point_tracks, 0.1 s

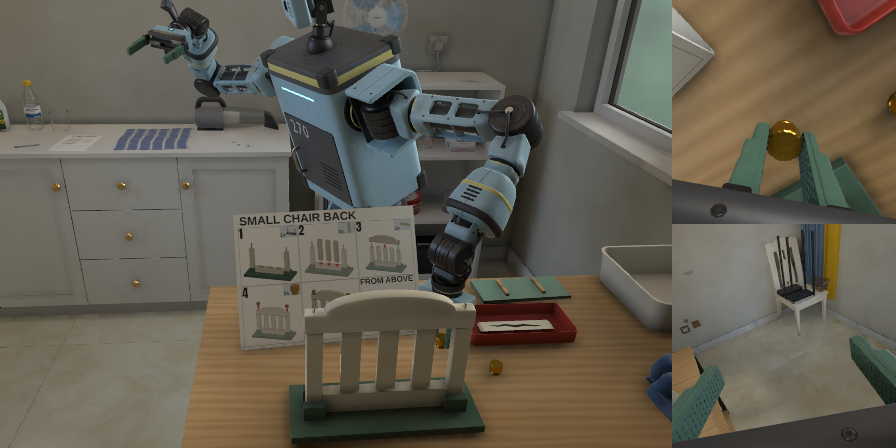R -502 -456 1543, -41 63 -66, -91 -27 30, 110. L 228 247 1241, -2 90 43, 74 30 -60, 27. Base. Camera 812, 3 -90 -43
0: (174.6, 35.0, 1.622)
1: (168.2, 57.8, 1.523)
2: (128.7, 48.9, 1.562)
10: (446.0, 290.1, 1.189)
11: (449.8, 342.0, 1.227)
12: (431.4, 332.9, 1.255)
base: (0.000, 0.000, 0.000)

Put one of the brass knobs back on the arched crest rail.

0: (174.4, 35.0, 1.622)
1: (168.0, 57.8, 1.523)
2: (128.5, 49.0, 1.562)
10: (434.3, 279.0, 1.154)
11: (437.3, 330.2, 1.200)
12: (421.0, 325.3, 1.214)
